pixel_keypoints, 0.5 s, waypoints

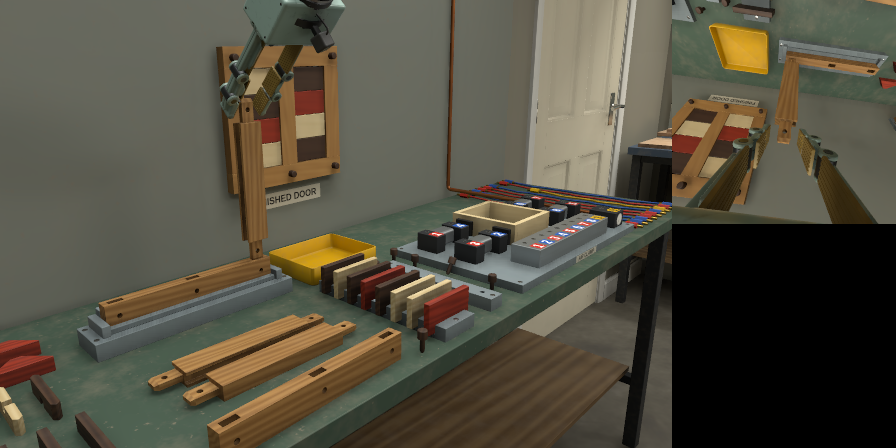R -157 -217 988, -47 55 69, -73 21 -65, 55. Base. Camera 412, -3 -96 -28

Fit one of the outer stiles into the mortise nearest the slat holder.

R437238500418315486403317514 B500500500
